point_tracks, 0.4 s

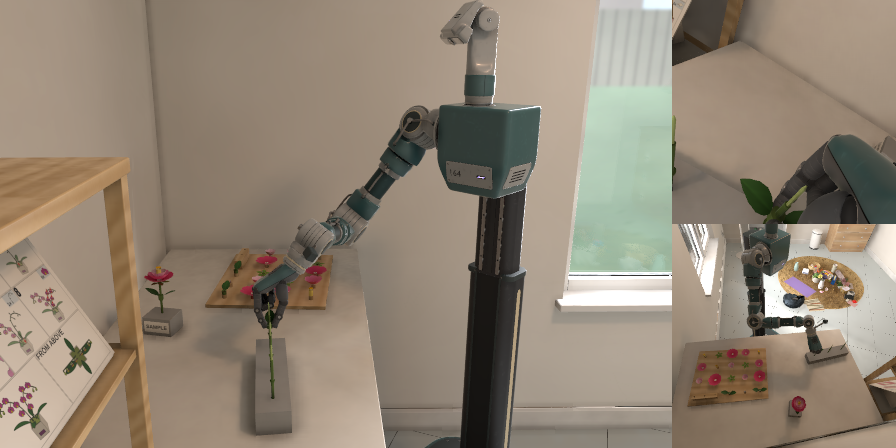R -154 228 1404, -1 100 7, -99 0 -13, 0, tips 15 36 124, 16 58 125, 7 45 62, -10 43 56, -22 42 51. Base. Camera 727, 0 -96 -28
0: (268.8, 269.9, 1.396)
1: (273.1, 321.3, 1.405)
2: (264.2, 321.4, 1.403)
3: (0.015, 0.036, 0.124)
4: (0.016, 0.058, 0.125)
5: (0.007, 0.045, 0.062)
6: (-0.010, 0.043, 0.056)
7: (-0.022, 0.042, 0.051)
base: (0.000, 0.000, 0.000)

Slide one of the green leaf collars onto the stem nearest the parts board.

0: (268.9, 274.2, 1.399)
1: (273.0, 325.5, 1.409)
2: (264.4, 325.6, 1.406)
3: (0.017, 0.047, 0.121)
4: (0.017, 0.048, 0.121)
6: (-0.010, 0.042, 0.056)
7: (-0.021, 0.042, 0.051)
